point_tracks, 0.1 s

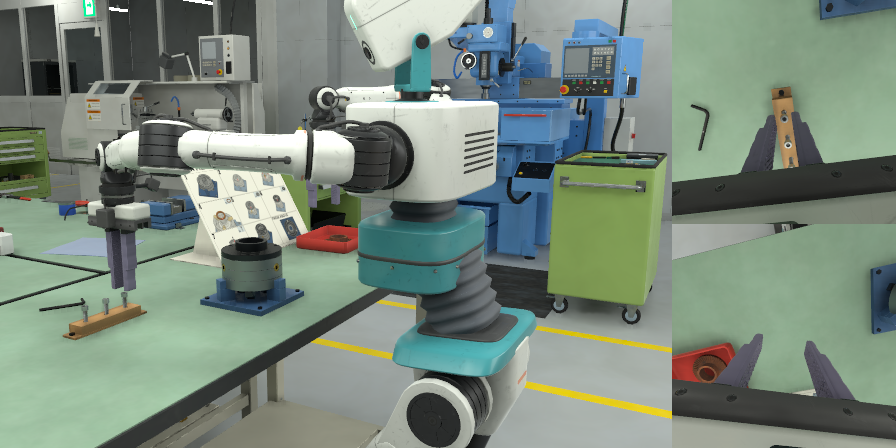R -30 -59 1718, 0 98 20, -77 13 -62, 64. L -433 121 1367, 1 98 19, 87 9 -49, 24. Base. Camera 1256, 0 -98 -20
0: (322.9, 153.2, 1.695)
1: (336.0, 198.3, 1.745)
2: (310.3, 201.8, 1.692)
10: (118.8, 224.4, 1.345)
11: (130.4, 283.6, 1.357)
12: (115.1, 280.8, 1.378)
base: (0.000, 0.000, 0.000)

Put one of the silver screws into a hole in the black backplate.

0: (322.8, 153.1, 1.695)
1: (336.0, 198.2, 1.745)
2: (310.1, 201.8, 1.692)
10: (119.0, 227.3, 1.346)
11: (130.6, 286.5, 1.358)
12: (115.3, 283.6, 1.379)
